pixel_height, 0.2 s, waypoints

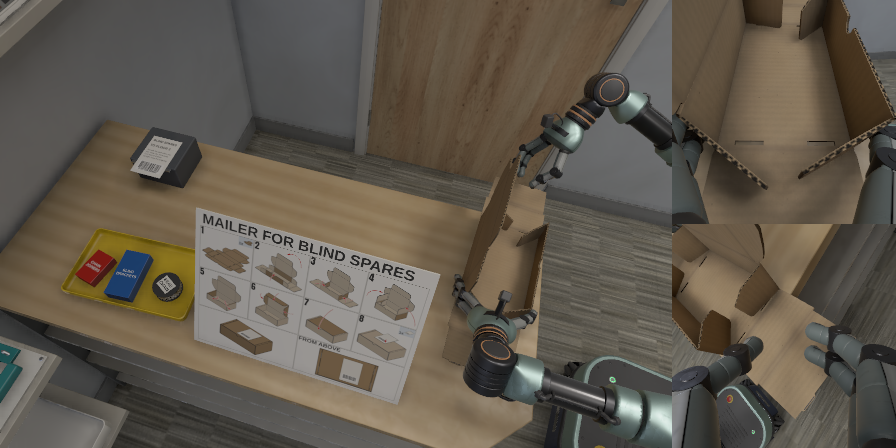R 456 824 658, -54 72 -43, -30 31 90, 37, tips 0 -27 145, 12 27 146, -12 26 146. L 337 872 372, 34 57 75, 91 1 -42, 126, tips 0 81 142, 12 -81 142, -12 -74 145. Base. Camera 905, 1 84 53, 100 -1 0

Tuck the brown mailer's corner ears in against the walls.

R526172078489517496496t500503500i500498500m500498500 L492297034500500500499t500491504i500503502m500508503
